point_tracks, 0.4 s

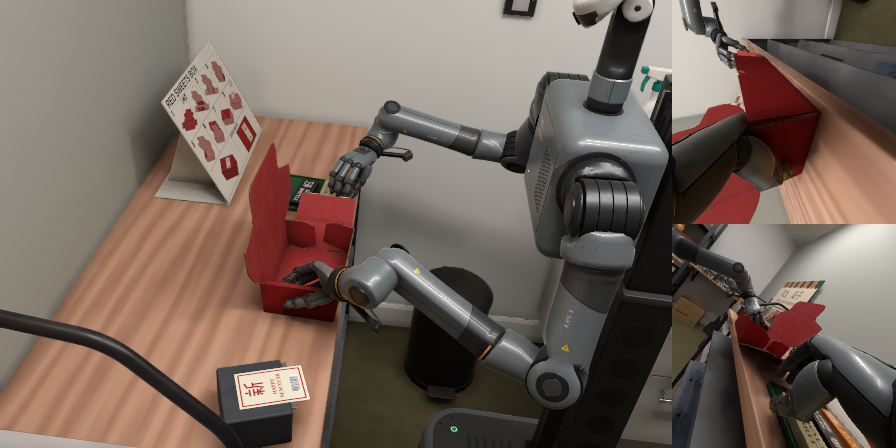R 28 -73 1690, -38 92 4, -41 -13 -90, 28, tips 16 24 124, 26 69 125, 6 69 124, -15 70 121. L -89 154 1351, -84 45 30, -5 49 -87, 3, tips 14 -38 123, 24 -57 124, 6 -58 124, -14 -58 120. Base. Camera 931, 6 -82 -56
0: (364.2, 149.4, 1.686)
1: (349.8, 195.5, 1.712)
2: (342.2, 192.3, 1.669)
3: (0.016, 0.024, 0.124)
4: (0.026, 0.069, 0.125)
5: (0.006, 0.069, 0.124)
6: (-0.015, 0.070, 0.121)
10: (341.5, 274.8, 1.315)
11: (290.2, 303.5, 1.341)
12: (291.4, 296.6, 1.361)
13: (0.014, -0.038, 0.123)
14: (0.024, -0.057, 0.124)
15: (0.006, -0.058, 0.124)
16: (-0.014, -0.058, 0.120)
base: (0.000, 0.000, 0.000)

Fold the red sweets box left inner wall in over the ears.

0: (364.1, 149.5, 1.686)
1: (349.7, 195.5, 1.712)
2: (342.2, 192.3, 1.669)
4: (0.025, 0.069, 0.125)
6: (-0.014, 0.069, 0.121)
10: (340.3, 275.5, 1.313)
11: (288.9, 304.6, 1.339)
12: (290.6, 296.3, 1.363)
13: (0.015, -0.035, 0.123)
14: (0.024, -0.060, 0.125)
15: (0.006, -0.060, 0.125)
16: (-0.014, -0.061, 0.120)
